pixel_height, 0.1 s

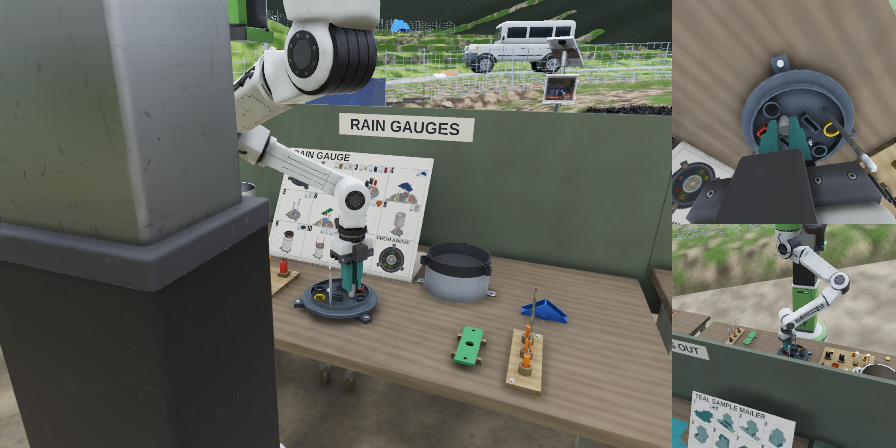R 38 497 987, 0 100 0, -86 0 -51, 16. Base. Camera 548, 0 33 95, 100 0 0

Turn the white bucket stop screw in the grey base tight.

R350283050500555500495 B500500500
